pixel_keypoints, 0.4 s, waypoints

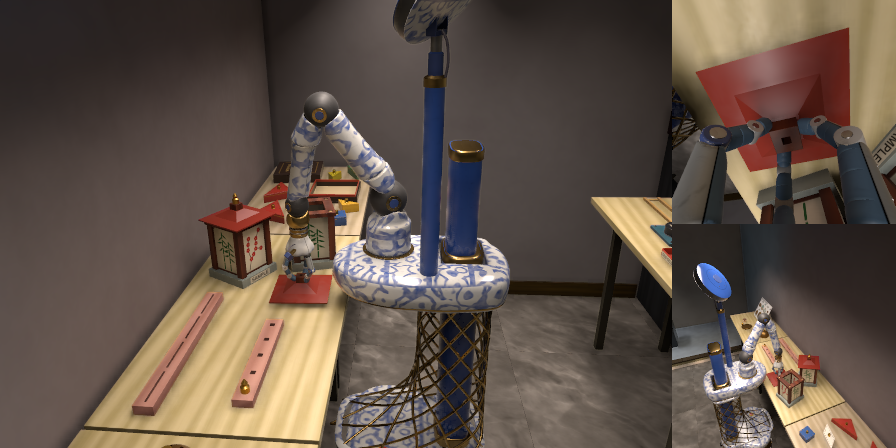R -112 171 1827, 4 92 39, -66 -27 70, 32, tips 0 -24 146, 20 13 145, -21 12 146. Base. Camera 920, -3 -92 -39

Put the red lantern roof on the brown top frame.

R458523498463576500456571495t500519491i478486487m522485486 B500500500
